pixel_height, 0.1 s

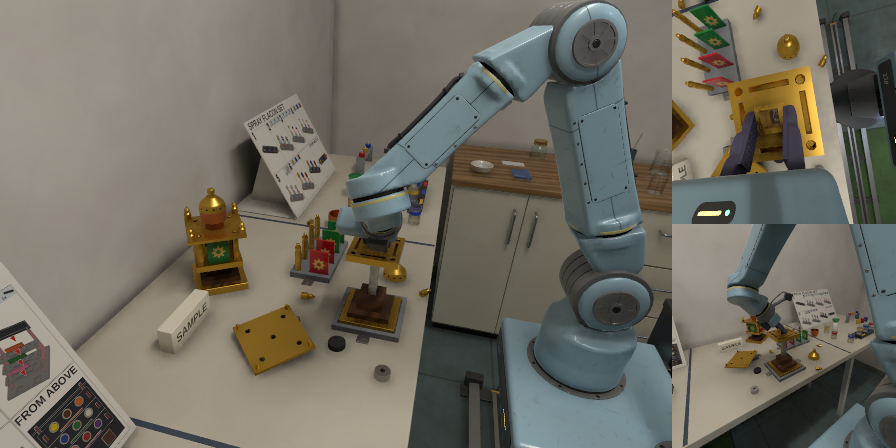R 103 411 725, 17 76 62, 96 0 -26, 27. Base. Camera 590, 2 46 89, 100 -3 0

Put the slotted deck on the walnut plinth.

R382248162500500500489 B500500500
